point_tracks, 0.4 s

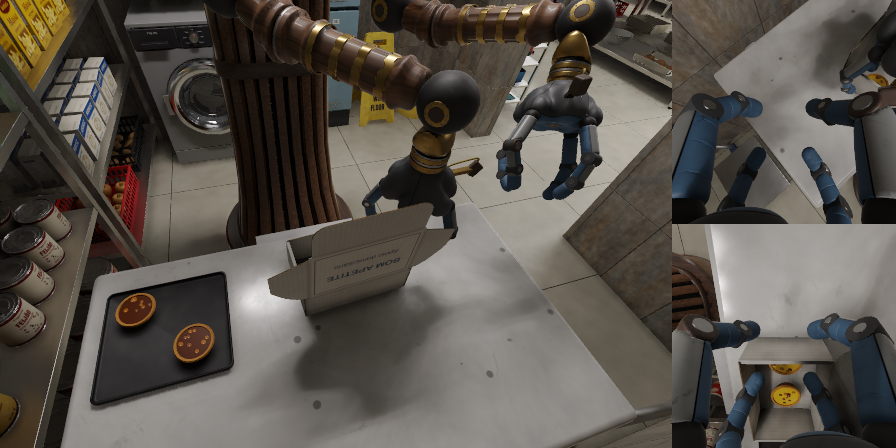R 135 18 657, -6 65 76, -43 67 -61, 85, tips 0 -53 179, 52 0 179, 0 52 179, -52 0 179. L 360 -70 594, -22 96 14, -89 -14 -43, 79, tips 0 50 179, 49 0 178, 0 -49 178, -49 0 178. Base. Camera 595, 4 -65 -76
0: (416.7, 188.8, 0.566)
1: (409.4, 214.9, 0.689)
2: (393.6, 251.0, 0.625)
3: (0.000, -0.053, 0.179)
4: (0.052, 0.000, 0.179)
5: (0.000, 0.052, 0.179)
6: (-0.052, 0.000, 0.179)
10: (553.4, 118.3, 0.577)
11: (514.7, 179.4, 0.572)
12: (548.9, 189.8, 0.615)
13: (0.000, 0.050, 0.179)
14: (0.049, 0.000, 0.178)
15: (0.000, -0.049, 0.178)
16: (-0.049, 0.000, 0.178)
base: (0.000, 0.000, 0.000)

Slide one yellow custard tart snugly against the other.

0: (415.5, 205.1, 0.596)
1: (409.3, 227.4, 0.719)
2: (394.1, 263.2, 0.655)
5: (0.000, 0.053, 0.179)
10: (553.2, 118.3, 0.576)
11: (514.3, 179.5, 0.572)
12: (548.8, 189.9, 0.615)
13: (0.000, 0.049, 0.179)
14: (0.050, 0.000, 0.178)
15: (0.000, -0.050, 0.178)
16: (-0.050, 0.000, 0.178)
